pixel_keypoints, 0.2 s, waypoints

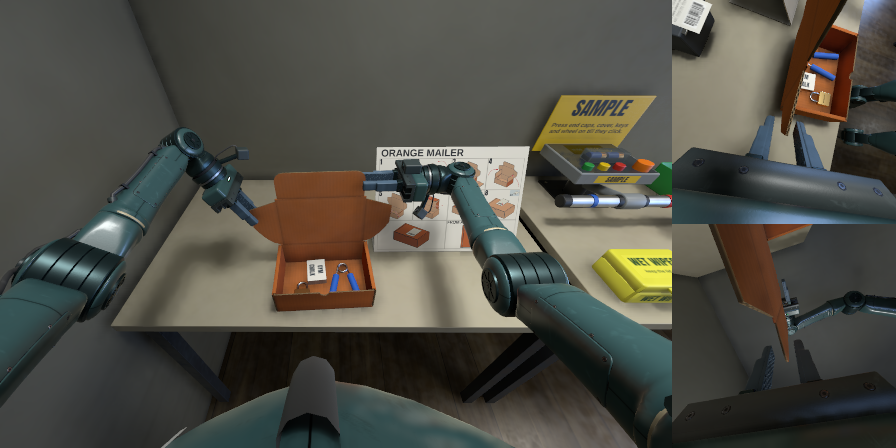R 70 -97 605, -100 3 -3, 4 64 -76, 29. L -203 -20 654, 50 64 59, 7 64 -76, 28. Base. Head -4 43. Camera 609, 0 -73 -68

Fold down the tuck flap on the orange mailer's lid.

R581433500 L381435503416497503419479503 B500500500
